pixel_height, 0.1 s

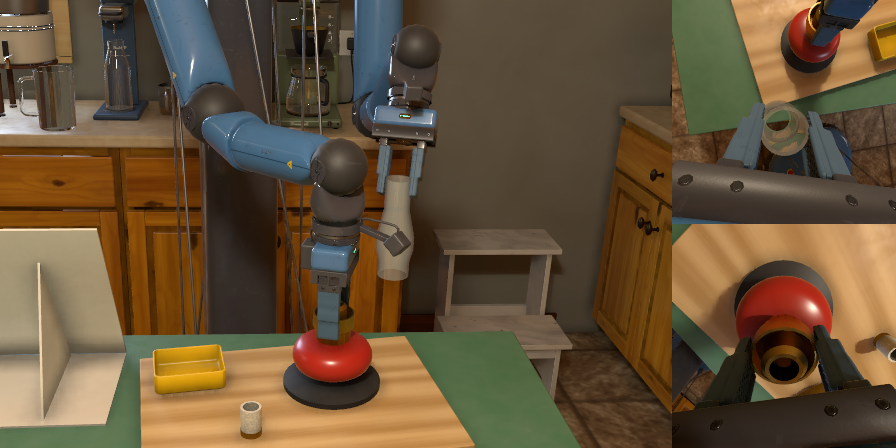R 12 528 1033, 0 100 0, -21 0 -98, 57. L 107 386 1201, -11 89 -44, -97 0 24, 39. Base. Camera 643, 1 35 94, 100 -3 0

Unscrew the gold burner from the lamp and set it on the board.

R333319114501446499490 L397187257500500500491 B500500500
